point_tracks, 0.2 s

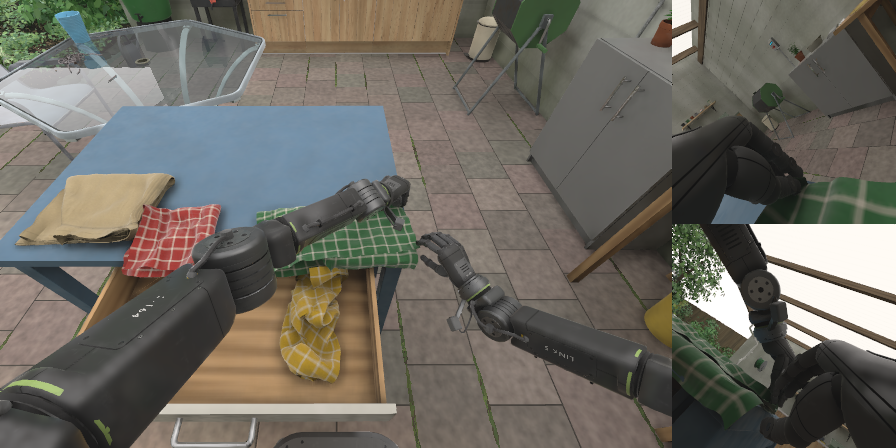R 200 61 676, -48 -24 85, -27 -88 -40, 30, tips 12 18 105, 18 61 105, 3 60 105, -10 61 102, -23 63 92. L 167 -57 760, 26 34 90, -58 80 -14, 0, tips 12 -33 105, 21 -40 105, 3 -41 106, -10 -39 102, -23 -40 92. Base. Head 0 50. Camera 1363, 0 -64 -77
0: (466.7, 269.0, 0.575)
1: (423.7, 258.5, 0.686)
2: (420.4, 240.3, 0.666)
3: (0.012, 0.018, 0.105)
4: (0.018, 0.061, 0.105)
5: (0.003, 0.060, 0.105)
6: (-0.010, 0.061, 0.102)
7: (-0.023, 0.063, 0.092)
10: (396.0, 178.5, 0.652)
11: (397.4, 203.9, 0.759)
12: (401.7, 197.8, 0.762)
13: (0.012, -0.033, 0.105)
14: (0.021, -0.040, 0.105)
15: (0.003, -0.041, 0.106)
16: (-0.010, -0.039, 0.102)
17: (-0.023, -0.040, 0.092)
base: (0.000, 0.000, 0.000)
head: (0.000, 0.871)

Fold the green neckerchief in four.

0: (461.6, 262.9, 0.586)
1: (420.2, 253.7, 0.698)
2: (416.8, 235.6, 0.678)
7: (-0.023, 0.063, 0.091)
10: (396.1, 178.6, 0.652)
11: (397.4, 204.0, 0.759)
12: (401.7, 197.8, 0.762)
13: (0.014, -0.050, 0.098)
14: (0.017, -0.031, 0.101)
15: (0.004, -0.035, 0.103)
16: (-0.010, -0.038, 0.102)
head: (-0.003, 0.871)
